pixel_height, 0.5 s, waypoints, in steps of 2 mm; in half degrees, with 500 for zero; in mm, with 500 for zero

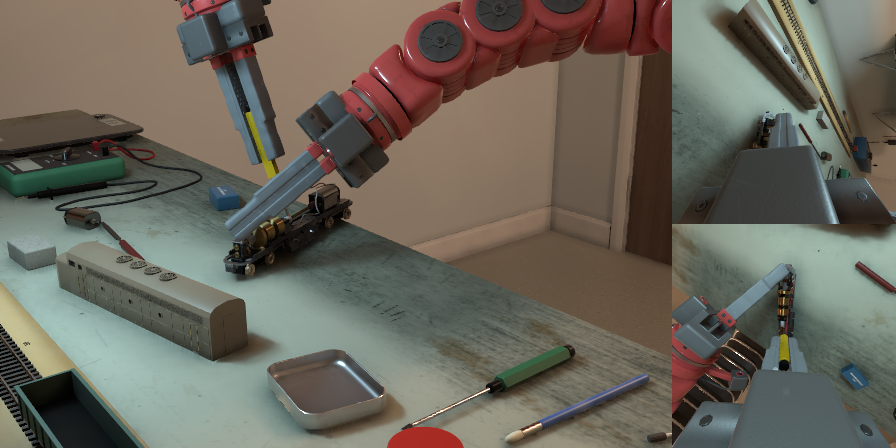R -74 194 801, 29 94 -16, -80 33 50, 10. L -90 240 711, -78 57 -27, -61 -78 11, 0. Camera 1140, -1 32 95, 100 3 0

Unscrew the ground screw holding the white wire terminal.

R264149472500500500491 L241225449500500500500
